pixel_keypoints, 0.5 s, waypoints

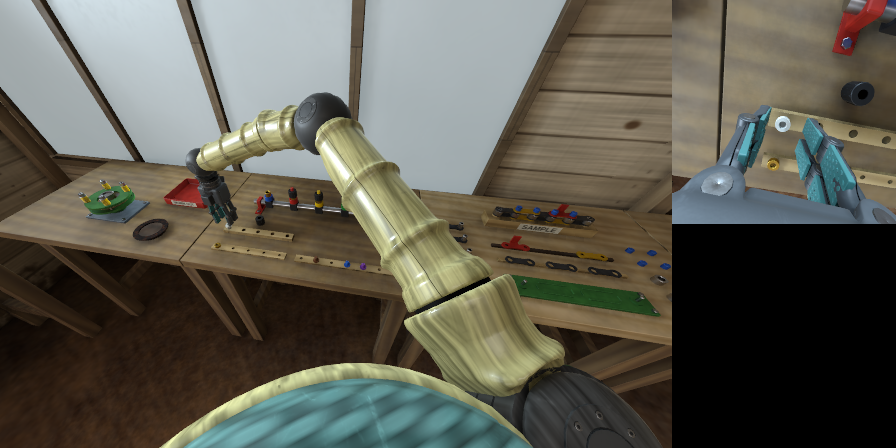R -421 -26 895, 0 73 68, 96 18 -20, 44. Head -22 43. Camera 667, 0 -73 -69

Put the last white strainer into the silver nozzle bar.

R378451502382487500397491504
